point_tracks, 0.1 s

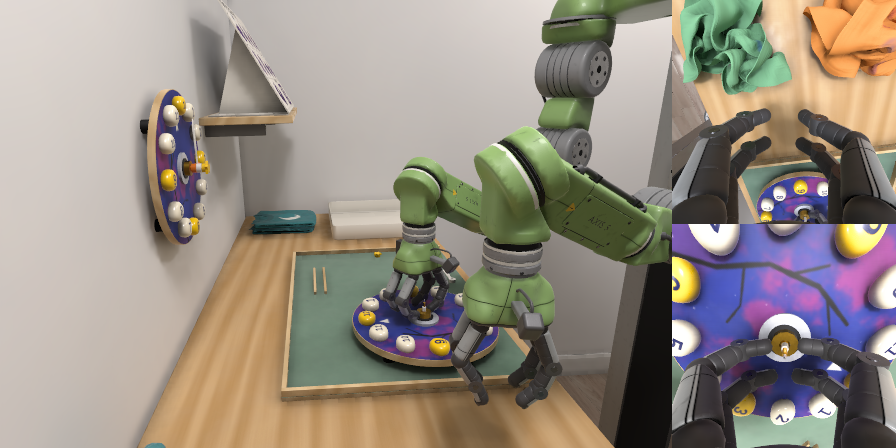R 155 170 873, 2 96 29, -80 19 -56, 24, tips 19 -18 130, 18 21 131, -18 15 130, -18 -15 130. L 192 190 534, 2 96 29, -99 -1 12, 29, tips 19 23 147, 18 -23 146, -18 -23 146, -18 22 146. Base. Camera 463, -2 -96 -29
0: (417.2, 252.8, 0.838)
1: (423.3, 307.9, 0.885)
2: (407.3, 314.7, 0.861)
3: (0.019, -0.018, 0.130)
4: (0.018, 0.021, 0.131)
5: (-0.018, 0.015, 0.130)
6: (-0.018, -0.015, 0.130)
10: (506.9, 291.0, 0.499)
11: (476.4, 382.7, 0.537)
12: (519.7, 385.0, 0.531)
13: (0.019, 0.023, 0.147)
14: (0.018, -0.023, 0.146)
15: (-0.018, -0.023, 0.146)
16: (-0.018, 0.022, 0.146)
base: (0.000, 0.000, 0.000)

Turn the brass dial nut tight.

0: (418.4, 252.8, 0.840)
1: (422.5, 309.7, 0.880)
2: (410.7, 312.7, 0.869)
3: (0.019, -0.015, 0.127)
4: (0.018, 0.011, 0.126)
5: (-0.018, 0.009, 0.126)
6: (-0.018, -0.009, 0.126)
10: (506.8, 290.9, 0.499)
11: (476.4, 382.5, 0.538)
12: (519.7, 384.8, 0.532)
13: (0.019, 0.022, 0.146)
14: (0.018, -0.023, 0.147)
15: (-0.018, -0.023, 0.147)
